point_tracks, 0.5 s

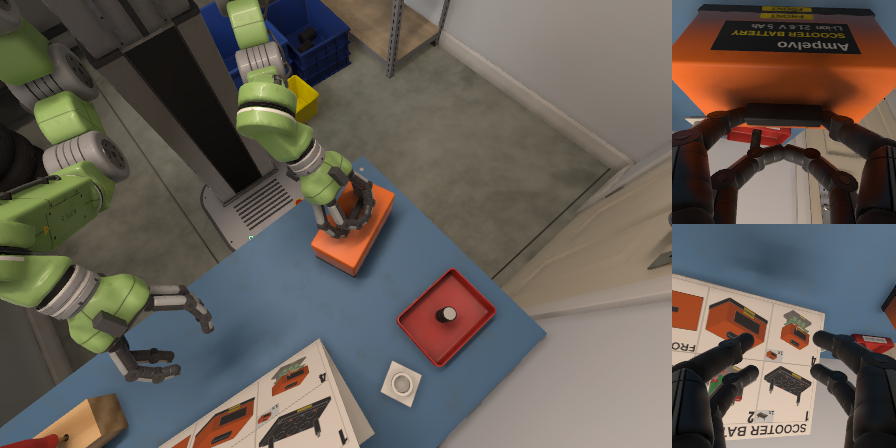R -225 175 470, 53 58 62, 58 -78 24, 55, tips 18 -35 147, 18 35 147, -18 35 146, -18 -35 147. L 44 -15 599, 56 55 62, 50 -82 29, 63, tips 18 39 146, 18 -40 146, -18 -5 139, -18 6 139. Base. Camera 675, -7 -36 -93
0: (105.3, 306.6, 0.396)
1: (166.4, 362.4, 0.461)
2: (201.1, 318.9, 0.479)
3: (0.018, -0.035, 0.147)
4: (0.018, 0.035, 0.147)
5: (-0.018, 0.035, 0.146)
6: (-0.018, -0.035, 0.147)
10: (320.9, 174.0, 0.525)
11: (368.3, 197.7, 0.610)
12: (347.5, 233.2, 0.587)
13: (0.018, 0.039, 0.146)
14: (0.018, -0.040, 0.146)
15: (-0.018, -0.005, 0.139)
16: (-0.018, 0.006, 0.139)
base: (0.000, 0.000, 0.000)

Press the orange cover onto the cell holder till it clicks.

0: (105.3, 307.0, 0.395)
1: (166.4, 362.8, 0.461)
2: (201.3, 319.1, 0.479)
3: (0.018, -0.036, 0.146)
6: (-0.018, -0.035, 0.146)
10: (320.3, 171.7, 0.518)
11: (366.4, 198.7, 0.602)
12: (348.9, 228.3, 0.583)
13: (0.019, 0.003, 0.135)
14: (0.018, 0.009, 0.128)
15: (-0.018, 0.007, 0.132)
16: (-0.018, -0.006, 0.132)
